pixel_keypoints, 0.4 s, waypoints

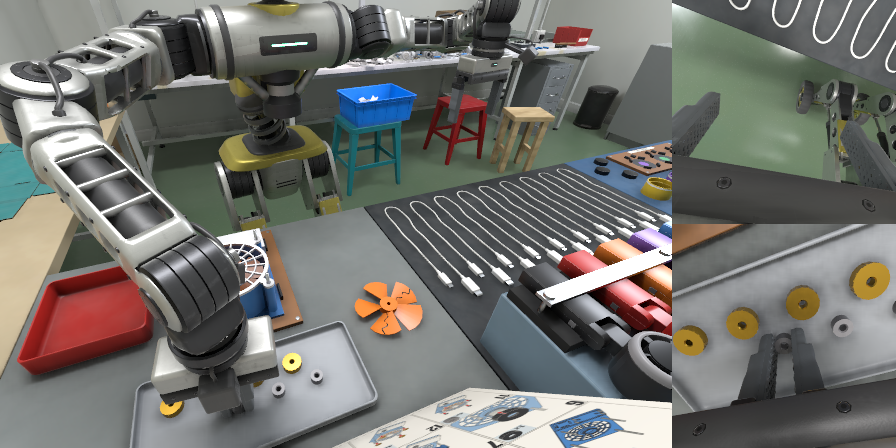R -119 213 392, 0 80 60, 97 -15 21, 15. L 318 -259 760, 0 80 60, -88 28 -38, 110. Base. Camera 1223, 0 -80 -60

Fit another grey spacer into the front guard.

R374661463389755474407748467 L649248500 B500500500
